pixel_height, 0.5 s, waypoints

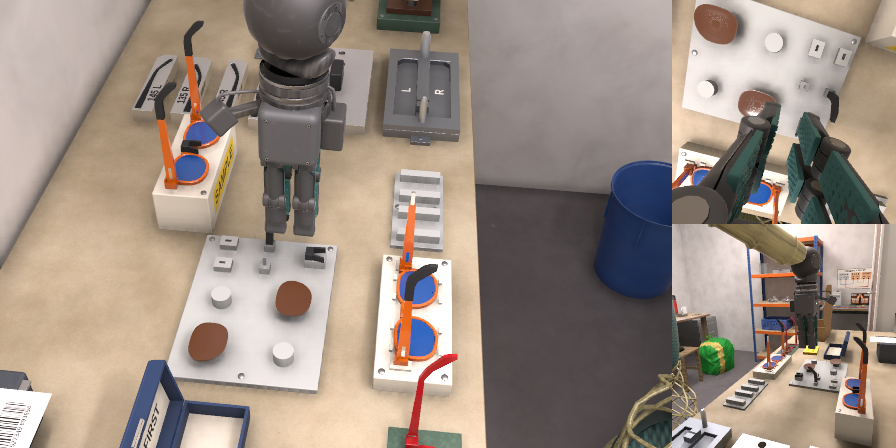R -35 559 612, -3 100 0, 10 1 99, 19. Camera 684, 1 69 73, 100 -2 0

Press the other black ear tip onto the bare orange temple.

R254190097501500501500
